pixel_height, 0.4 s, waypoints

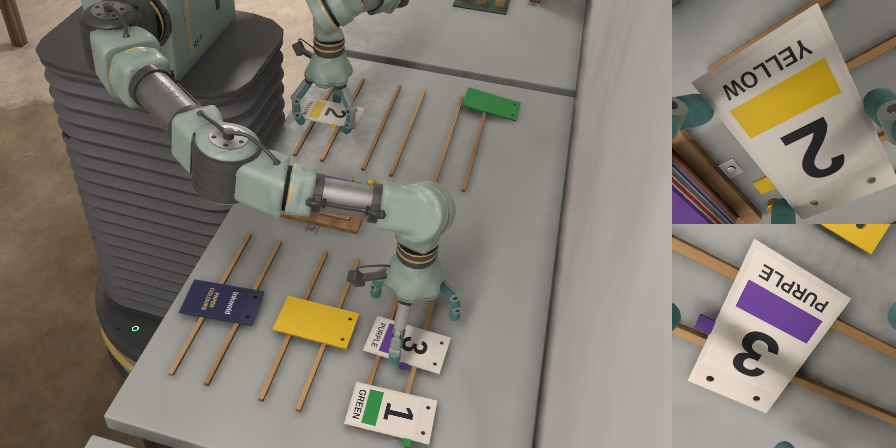R 135 918 744, 1 100 0, 34 0 94, 136, tips 0 -76 146, 66 38 147, -66 38 146. L 2 877 1244, 0 100 1, 30 -1 96, 99, tips 0 61 146, 48 -28 146, -48 -28 147. Base. Camera 968, 1 69 72, 100 -2 0

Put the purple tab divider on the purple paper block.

R405332016500500500469t500514500i487493500m515491500 L327114091500500500498t500498500i500501500m500501500 B500500500
